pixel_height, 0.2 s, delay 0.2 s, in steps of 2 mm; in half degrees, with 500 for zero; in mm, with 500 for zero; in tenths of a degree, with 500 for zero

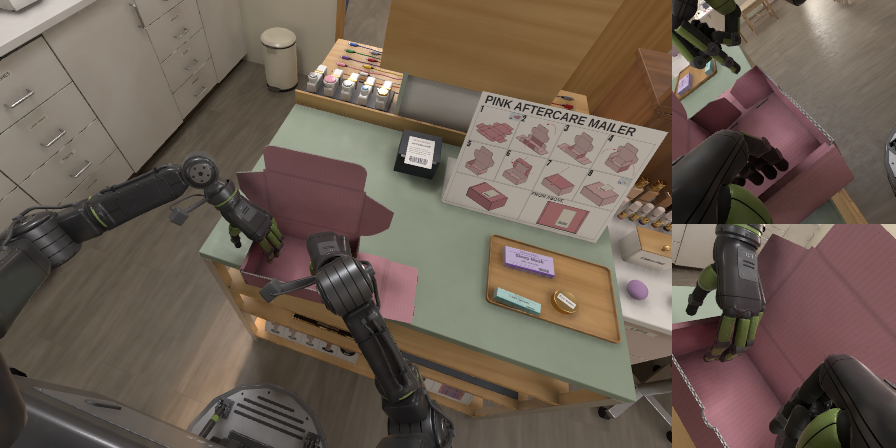R -3 605 291, -1 100 8, -20 -8 98, 0, tips 21 44 80, 18 48 125, 6 43 74, -10 40 66, -22 39 60. L -154 681 369, -2 99 -10, -92 2 38, 72, tips 15 -3 124, 21 -90 126, 4 -90 125, -13 -91 122, -27 -93 108. Base. Camera 1580, 5 83 55, 100 -5 0

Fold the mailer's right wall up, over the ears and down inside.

R339283466492491499500t500500500i499500500m500500500r500500500l500500500 L254236478504496500501t500500500i500500500m500500500r500500500l500500500 B500500500
